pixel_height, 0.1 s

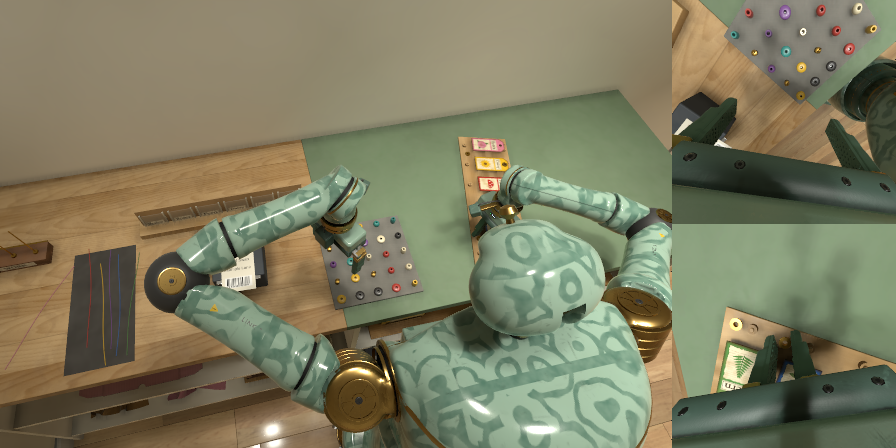R 399 941 518, -14 99 -9, -48 1 88, 18. L 19 780 397, 1 100 0, 68 0 -74, 110. Base. Camera 964, 2 86 51, 100 -2 0

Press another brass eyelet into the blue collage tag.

R479236022 L336248184
